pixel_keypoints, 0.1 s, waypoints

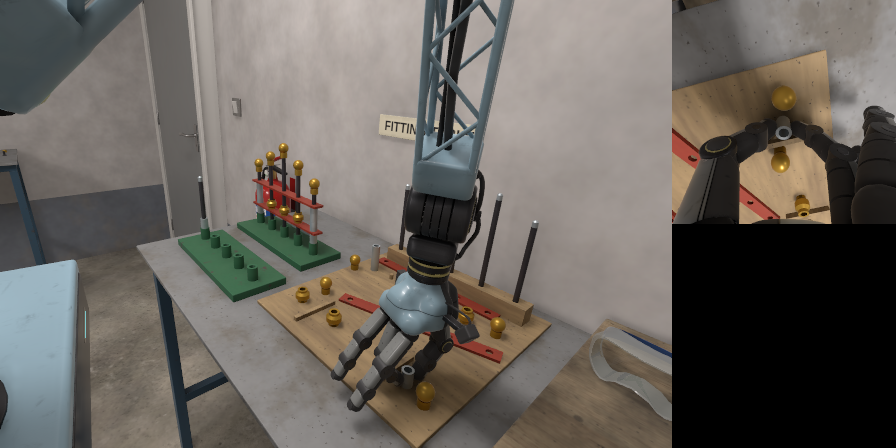R 117 238 585, -9 94 34, -91 6 -40, 15, tips 0 -21 176, 30 109 169, 0 17 178, -30 109 169. Camera 466, 4 -93 -36

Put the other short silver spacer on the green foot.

R583621499575714494564718504t500508497i500496502m500488496r500495503
